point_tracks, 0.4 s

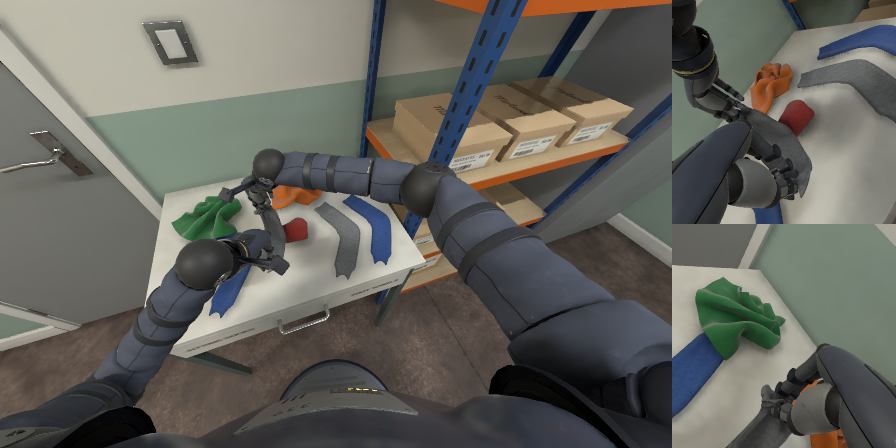R -222 -51 658, -1 61 79, -71 -57 42, 0, tips 15 39 125, 22 51 126, 6 50 126, -13 47 121, -28 49 109. L -167 92 546, 0 60 80, -8 80 -59, 0, tips 15 -38 126, 22 -50 126, 7 -50 126, -13 -47 122, -28 -49 109. Base. Head -5 52. Camera 1408, 0 -62 -79
0: (247.4, 173.7, 0.563)
1: (261.5, 207.5, 0.654)
2: (257.7, 203.9, 0.663)
3: (0.015, 0.039, 0.125)
4: (0.022, 0.051, 0.126)
5: (0.006, 0.050, 0.126)
6: (-0.013, 0.047, 0.121)
7: (-0.028, 0.049, 0.109)
10: (251.8, 232.9, 0.450)
11: (265.4, 264.3, 0.540)
12: (267.6, 256.9, 0.552)
13: (0.015, -0.038, 0.126)
14: (0.022, -0.050, 0.126)
15: (0.007, -0.050, 0.126)
16: (-0.013, -0.047, 0.122)
17: (-0.028, -0.049, 0.109)
base: (0.000, 0.000, 0.000)
head: (-0.088, 0.907)

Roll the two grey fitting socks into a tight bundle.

0: (248.7, 170.9, 0.559)
1: (262.8, 205.4, 0.650)
2: (258.9, 201.8, 0.659)
3: (0.020, 0.076, 0.104)
4: (0.019, 0.028, 0.114)
5: (0.005, 0.038, 0.119)
6: (-0.013, 0.048, 0.121)
10: (253.5, 230.0, 0.446)
11: (266.9, 262.1, 0.536)
12: (269.1, 254.7, 0.548)
13: (0.020, -0.080, 0.103)
14: (0.018, -0.029, 0.114)
15: (0.005, -0.037, 0.119)
head: (-0.086, 0.907)
